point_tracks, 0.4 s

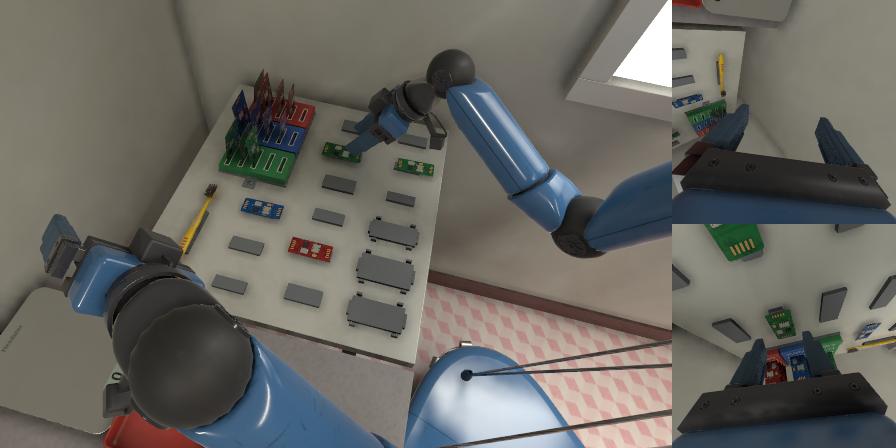R 45 -170 820, -61 30 73, -30 77 -57, 51. L -232 25 428, -63 -29 72, -63 -34 -69, 94. Base. Camera 653, 6 -54 -84
0: (402.1, 106.5, 0.732)
1: (362.6, 125.7, 0.840)
2: (352.9, 149.1, 0.800)
10: (144.8, 296.0, 0.341)
11: (49.1, 229.0, 0.388)
12: (161.1, 262.4, 0.467)
base: (0.000, 0.000, 0.000)

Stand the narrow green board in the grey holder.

0: (400.0, 109.3, 0.738)
1: (360.6, 127.7, 0.846)
2: (352.8, 152.5, 0.808)
10: (144.7, 296.0, 0.342)
11: (49.0, 229.0, 0.389)
12: (161.0, 262.4, 0.467)
